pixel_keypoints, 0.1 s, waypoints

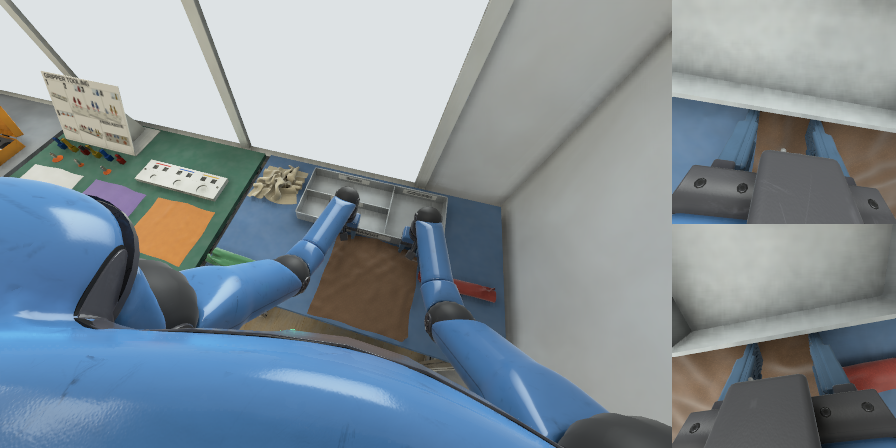R 273 98 947, 0 51 86, 96 25 -15, 54. L 35 34 982, 0 51 86, 96 25 -15, 54. Base. Camera 896, 0 -51 -86

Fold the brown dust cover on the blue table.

R580517516561535514581543514 L511491514519518512501511512 B500500500
